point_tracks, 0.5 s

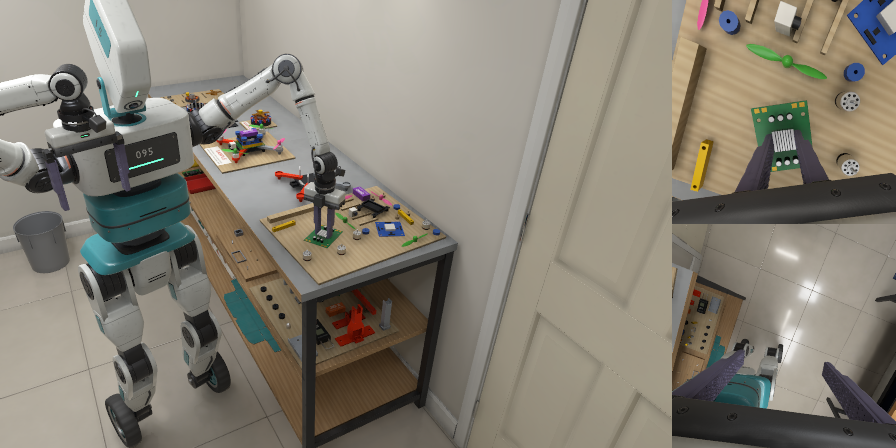R -546 -68 1211, -3 84 54, -74 35 -58, 128. L -41 28 1790, -3 84 54, 88 28 -38, 33. Base. Camera 1020, 3 -84 -54
0: (83.2, 144.6, 1.146)
1: (126.5, 183.2, 1.254)
2: (61.4, 203.6, 1.168)
10: (323.5, 200.5, 1.725)
11: (329.6, 233.5, 1.780)
12: (315.9, 229.0, 1.800)
base: (0.000, 0.000, 0.000)

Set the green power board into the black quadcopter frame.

10: (323.4, 190.9, 1.711)
11: (328.3, 224.1, 1.768)
12: (317.1, 220.5, 1.784)
